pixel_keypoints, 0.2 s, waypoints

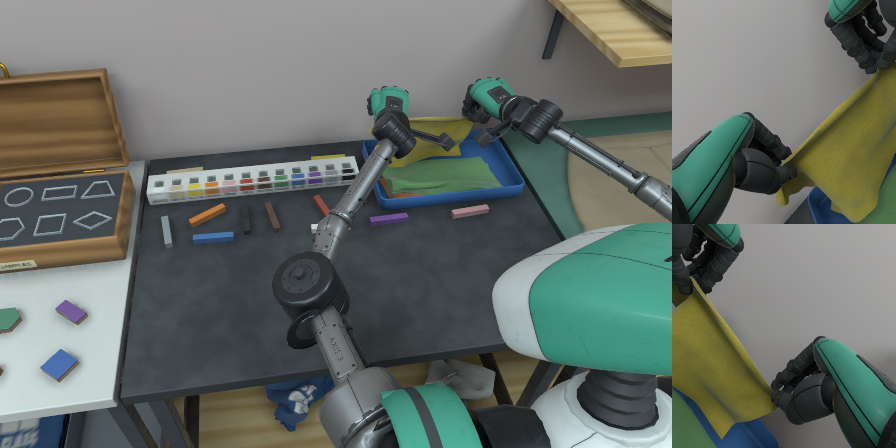R 291 -245 1168, -11 14 98, -43 -90 8, 0, tips 16 36 123, 22 48 125, 5 45 124, -12 47 122, -28 49 109. L 115 -225 1146, -11 14 98, -18 97 -16, 0, tips 16 -38 125, 22 -51 126, 2 -47 125, -13 -47 122, -28 -49 109. Base. Camera 1593, 1 -70 -72

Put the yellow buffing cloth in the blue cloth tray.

R656307497636345497632333497t503532484i496479490m500492495l500500500 L568317497553356497555343497t505461479i497525487m502510494l500500500 B500500500
